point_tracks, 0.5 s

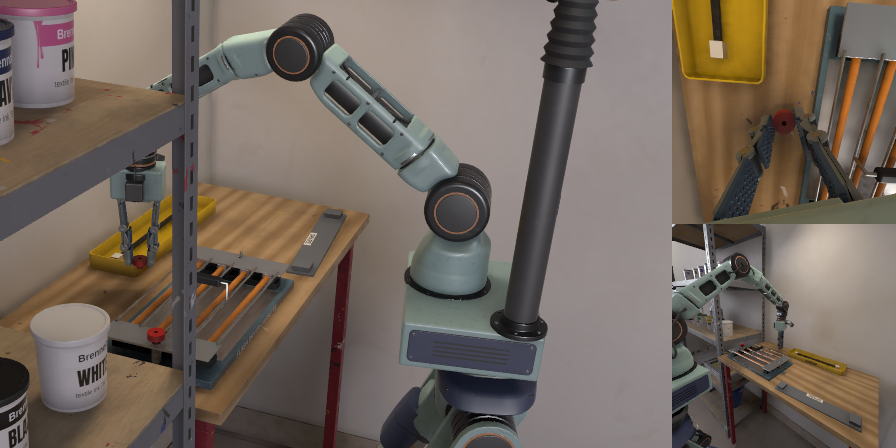R -378 57 1649, -7 91 40, 100 5 7, 29. Base. Camera 795, 7 -92 -39
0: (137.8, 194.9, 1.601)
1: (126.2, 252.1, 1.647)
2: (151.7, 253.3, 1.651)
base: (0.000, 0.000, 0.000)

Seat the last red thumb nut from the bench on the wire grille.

0: (168.5, 180.1, 1.616)
1: (163.8, 238.3, 1.660)
2: (174.1, 237.3, 1.667)
